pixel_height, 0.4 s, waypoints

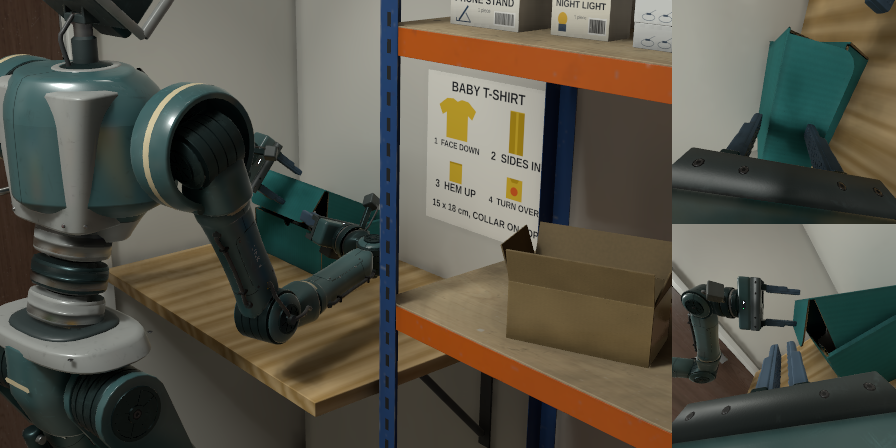R -57 607 1878, -56 -8 82, 75 37 55, 10. L -108 580 2018, 62 63 47, -50 78 -38, 60. Base. Camera 754, 0 31 95, 100 1 0

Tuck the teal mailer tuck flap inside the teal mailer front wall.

R309217147 L290182176501500499499 B500500500
